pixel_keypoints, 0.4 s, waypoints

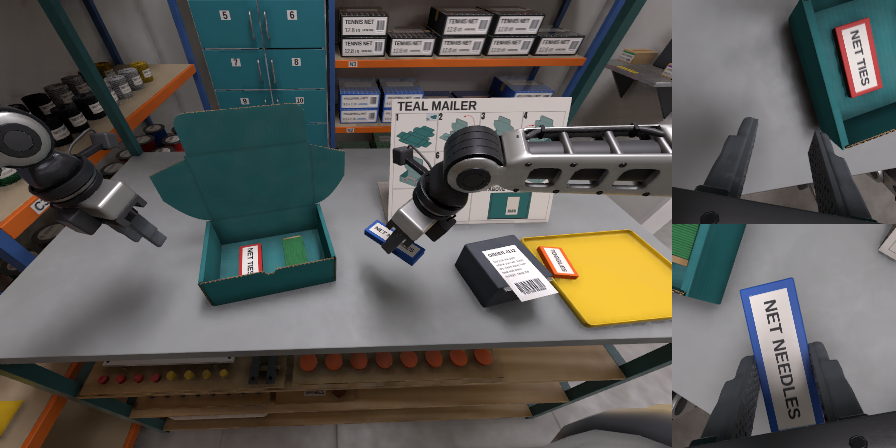R 111 28 495, -24 50 83, 70 -51 50, 38. L -323 21 460, 15 56 82, 95 14 -28, 40. Base. Head -15 45. Camera 501, 0 -71 -71

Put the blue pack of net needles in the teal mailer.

R486460515467518536489504510 L246447501324521500297513500 B500500500
